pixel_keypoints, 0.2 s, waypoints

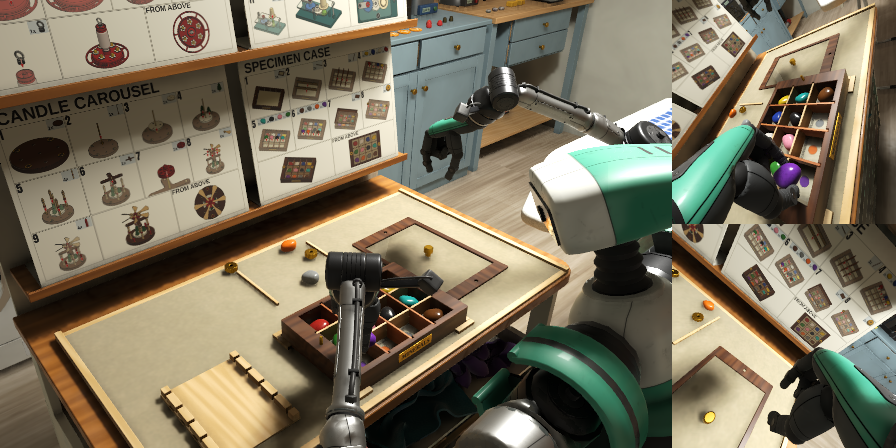R 215 -112 1243, -3 86 51, -72 -37 59, 19, tips 15 23 124, 15 71 125, 6 43 74, -9 40 66, -21 39 59. L 45 178 949, 0 87 50, -6 50 -87, 14, tips 15 -26 124, 15 -65 125, 6 -45 63, -10 -43 56, -22 -42 51. Base. Camera 709, 1 -86 -50

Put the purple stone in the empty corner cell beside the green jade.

R608337500610424499593414502t500500500i500500500m500500500r500500500l500500500 L529582508527680514527667501t501489497i502511497m500500500r500500500l501501501
